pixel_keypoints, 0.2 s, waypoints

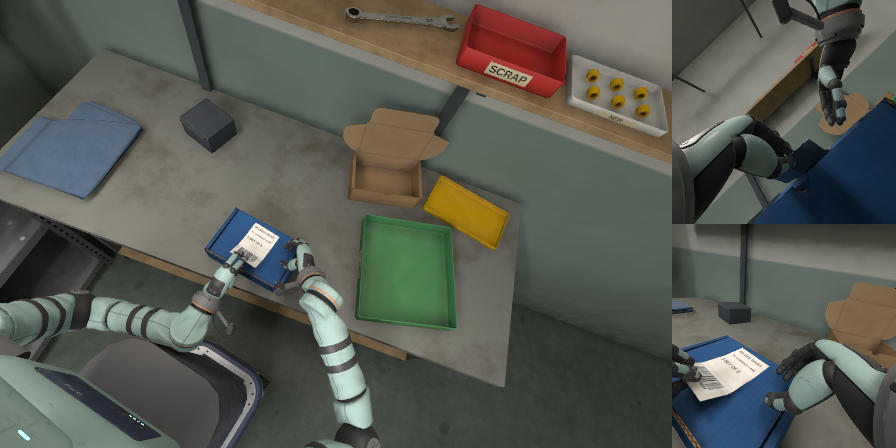R -127 78 842, -65 5 76, 28 -91 30, 26, tips 13 20 105, 18 59 105, 4 59 105. L -231 88 825, 33 -50 80, -34 73 59, 0, tips 12 -36 104, 18 -43 104, 3 -44 105. Base. Camera 1757, 15 -41 -90

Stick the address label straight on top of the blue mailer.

R477545500446559499452530501t500500500i500500500m500500500 L377598500406556503408546497t505483493i499510495m500508496
